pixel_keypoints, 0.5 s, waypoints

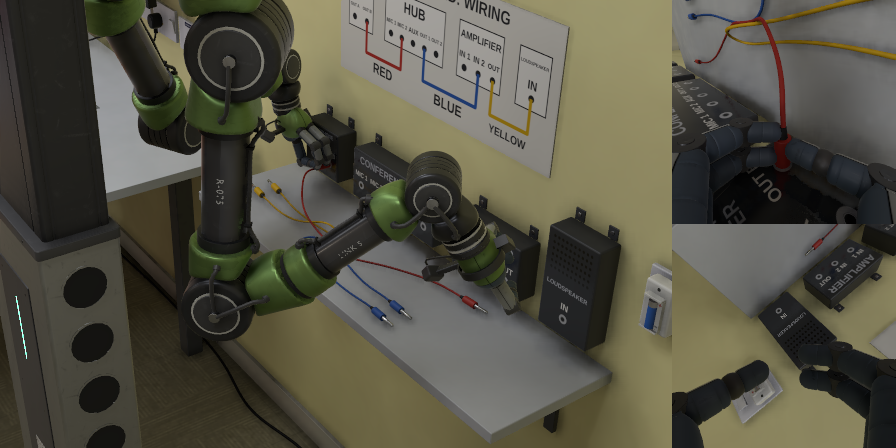R 247 74 1495, 46 27 85, -27 -86 43, 23, tips 0 -21 129, 12 19 131, -12 19 131. L -29 -114 2180, 51 86 -8, -35 29 89, 3, tips 0 9 125, 12 -10 129, -12 -12 130. Base. Camera 1070, 1 -86 -50

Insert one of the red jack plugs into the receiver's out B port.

R641544500675597500663553501t500500500i500500500m500500500 L459343502487416501490412504t500481485i500518488m500519487 B500500500
